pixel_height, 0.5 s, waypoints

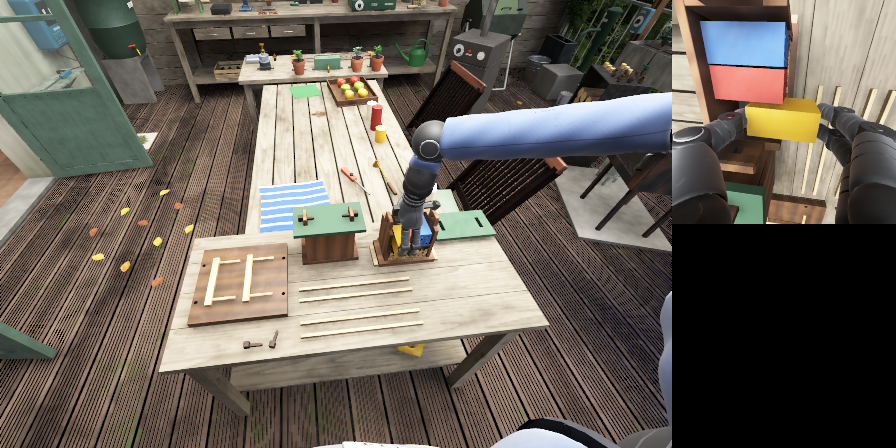R 205 715 603, -1 99 10, 10 10 -99, 83, tips 0 -55 177, 15 51 178, -15 51 178. Base. Camera 862, 0 73 68, 100 0 0

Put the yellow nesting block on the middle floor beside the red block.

R399236135500500500485t500517499i500486499m500485499 B500500500
